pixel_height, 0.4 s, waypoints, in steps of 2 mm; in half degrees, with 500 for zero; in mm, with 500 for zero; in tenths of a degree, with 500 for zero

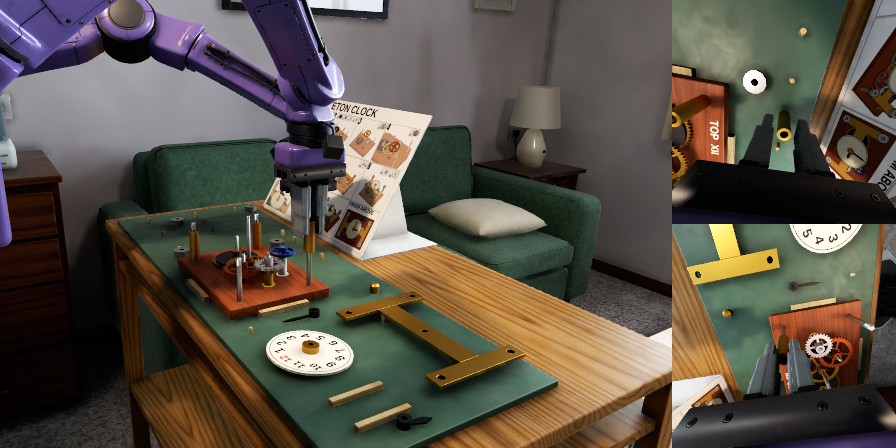R -33 256 818, 0 100 0, -84 0 -55, 15. L -45 329 1024, 0 100 0, 84 0 54, 28. Base. Camera 1179, 1 30 95, 100 -3 0

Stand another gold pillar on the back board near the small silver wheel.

R308224460500475500485 L307228425500500500500 B500500500
